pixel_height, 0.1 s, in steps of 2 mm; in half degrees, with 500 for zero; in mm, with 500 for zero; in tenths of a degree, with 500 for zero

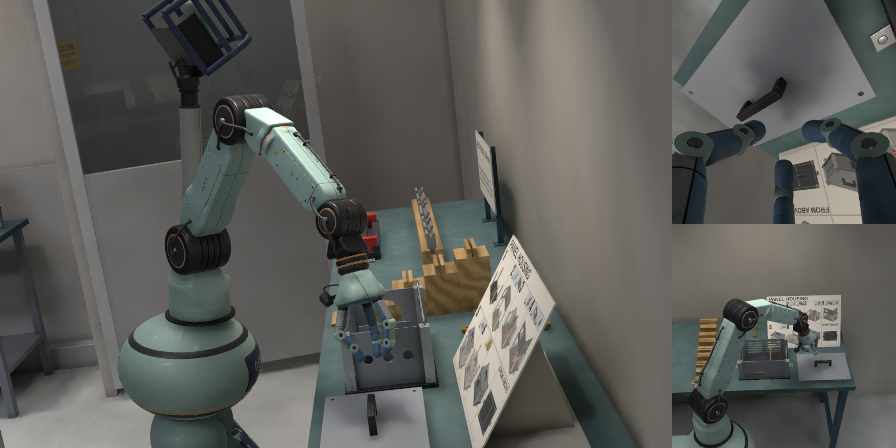R -15 633 1531, 11 93 -35, 95 1 32, 38, tips 0 -27 147, 23 13 146, -23 13 146. Base. Camera 1636, -3 24 97, 99 13 0

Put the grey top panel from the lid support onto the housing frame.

R371363493499523500501t500501500i499500500m501500500 B500500500
